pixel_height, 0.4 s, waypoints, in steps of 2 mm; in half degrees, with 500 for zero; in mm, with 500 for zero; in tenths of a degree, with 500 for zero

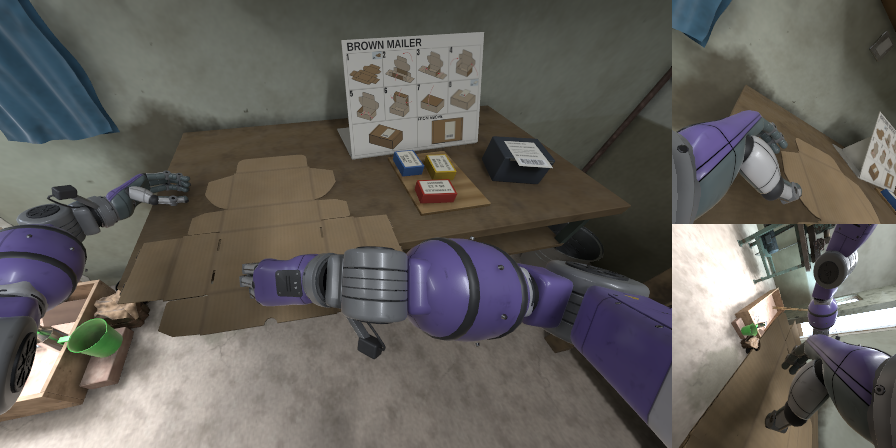R -90 390 225, -15 76 63, -98 -5 -17, 69, tips 14 5 124, 21 89 126, 4 89 125, -12 90 122. L -364 385 461, 90 31 31, 33 0 -95, 56, tips 15 -11 125, 21 -83 126, 4 -83 125, -12 -83 122. Base. Camera 1246, 0 74 67, 100 0 0

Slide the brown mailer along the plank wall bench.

R285285420500500500501t501499500i500499500m500500500r500500500 L181189430500500500501t500500500i500500500m500500500r500500500 B500500500
